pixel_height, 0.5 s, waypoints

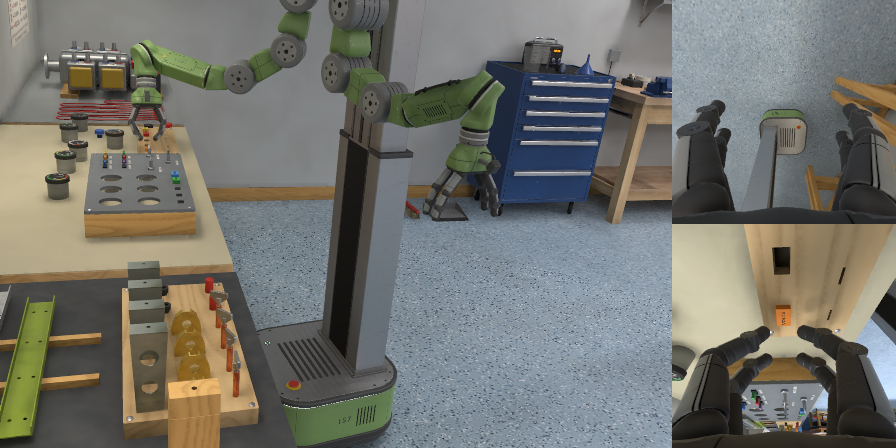R -540 567 2012, 10 94 -33, 96 0 29, 29, tips 18 -23 147, 18 23 146, -18 22 147, -18 -22 147. L 315 479 1332, 0 100 0, -92 0 -39, 126, tips 18 74 147, 18 -74 147, -18 -74 147, -18 74 147. Base. Camera 647, 3 37 93, 100 -9 0

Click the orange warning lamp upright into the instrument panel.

R147145051500500500499t500501500i500500500m500500500r500501500 L460209169 B500500500
